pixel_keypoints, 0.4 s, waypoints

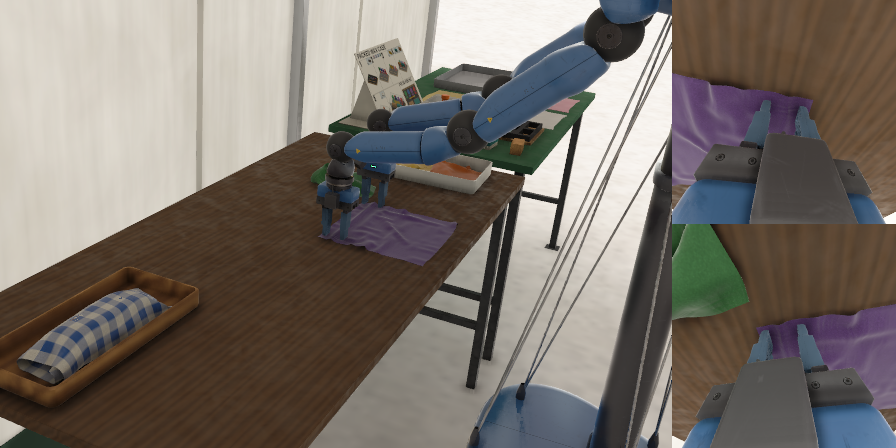R 104 -65 2225, -7 91 40, 90 23 -36, 38. L -2 19 2014, -7 92 39, -90 -23 36, 38. Base. Camera 1632, 7 -92 -40

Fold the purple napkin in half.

R547378489 L509418486 B500500500
